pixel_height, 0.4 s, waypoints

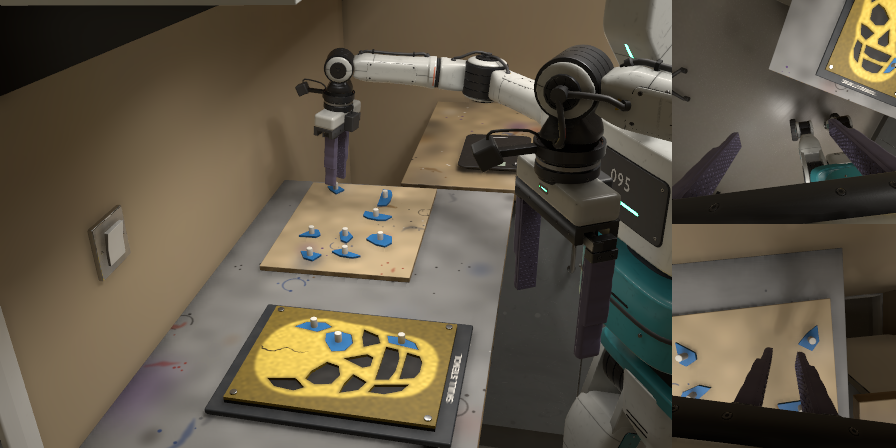R -41 707 1596, -9 99 5, 48 0 88, 34. L 214 490 713, 0 100 0, -24 0 97, 128. Base. Camera 779, -3 46 89, 100 6 0

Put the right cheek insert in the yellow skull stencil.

R334170062502495501500 L553308289 B500500500
